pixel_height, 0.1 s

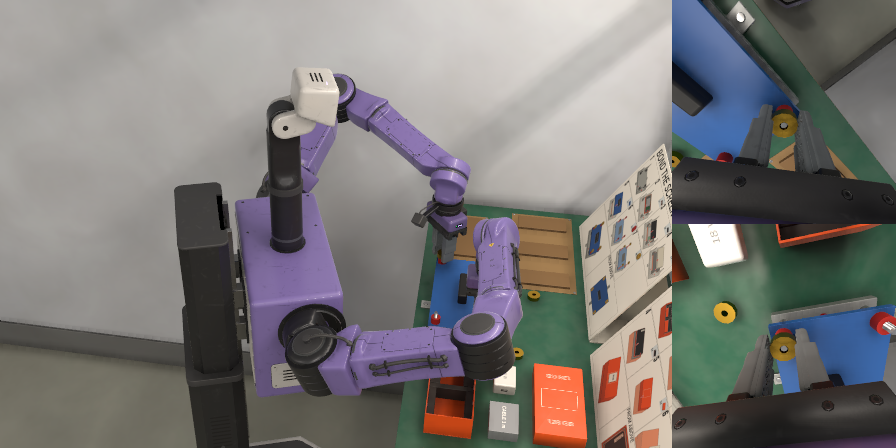R 316 1249 1375, 0 100 0, -99 0 16, 26. L 248 1249 1595, 0 100 0, -48 0 88, 26. Base. Camera 1325, 0 59 81, 100 0 0

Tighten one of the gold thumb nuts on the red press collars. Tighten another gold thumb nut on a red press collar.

R485316076500501500516 L442252075500501500516 B500500500
